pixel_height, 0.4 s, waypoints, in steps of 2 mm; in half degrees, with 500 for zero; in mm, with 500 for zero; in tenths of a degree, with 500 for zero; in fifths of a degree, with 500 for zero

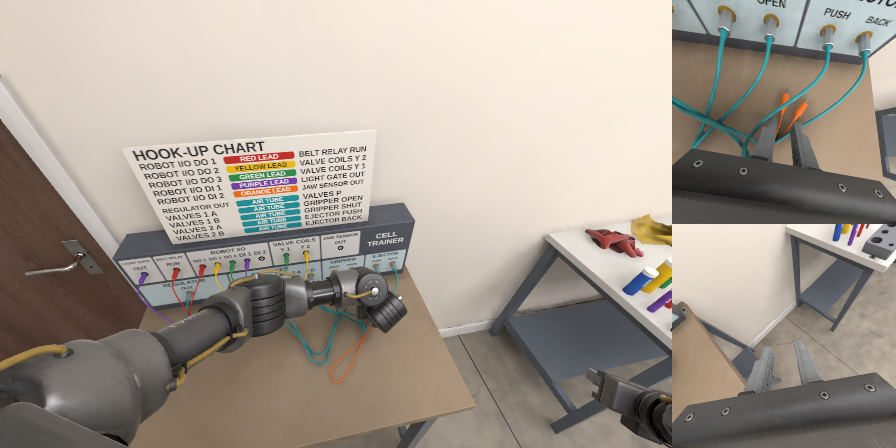R 506 551 199, 29 73 62, 91 0 -42, 30. L 108 720 462, -3 83 56, 100 0 5, 21. Base. Head 16 40. Camera 1626, 0 64 77, 100 0 0

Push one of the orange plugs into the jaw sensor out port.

R605380537501501500500 L368304442501501499500 B500500500 E499500
